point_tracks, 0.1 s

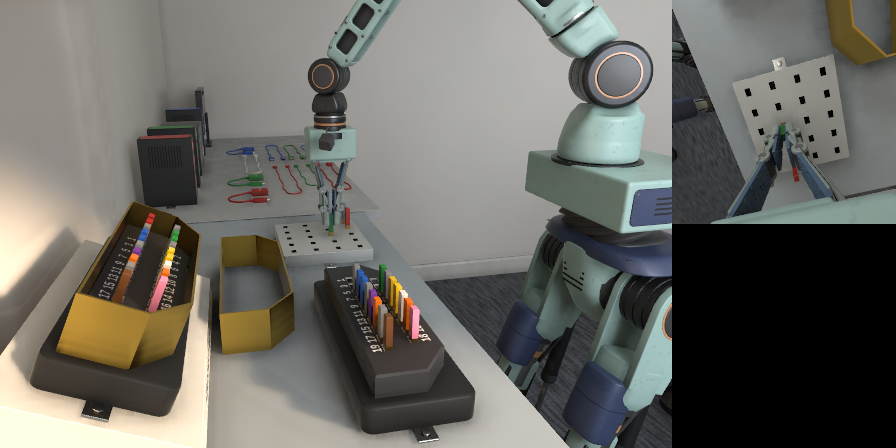R -11 -17 1100, 1 95 31, -98 7 -19, 7. Base. Camera 394, -1 -95 -31
0: (329.2, 157.5, 1.063)
1: (336.1, 214.3, 1.102)
2: (323.5, 215.1, 1.097)
base: (0.000, 0.000, 0.000)

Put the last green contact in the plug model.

0: (329.1, 148.6, 1.057)
1: (334.5, 206.1, 1.096)
2: (325.0, 206.7, 1.092)
